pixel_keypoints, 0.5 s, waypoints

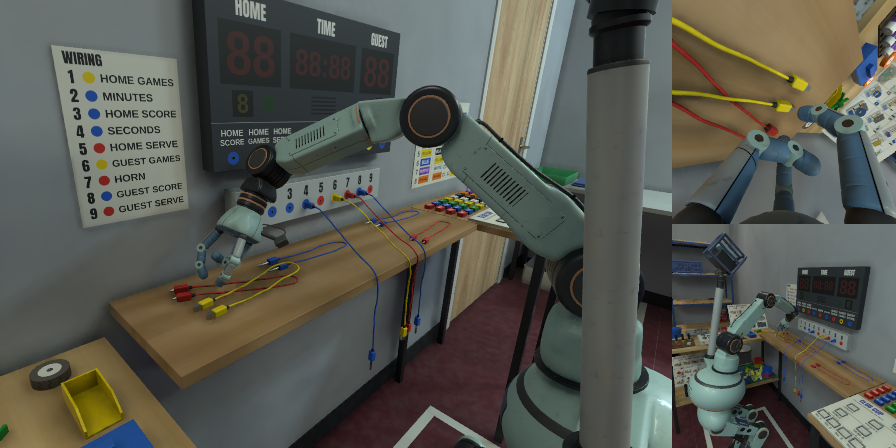R -236 107 750, -37 91 -21, -43 -37 -82, 39, tips 0 28 102, 24 13 147, -23 13 146. Base. Camera 1262, 5 -95 -32

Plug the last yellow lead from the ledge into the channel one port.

R402529503386616505364606499t500500500i500500500m500500500 B500500500
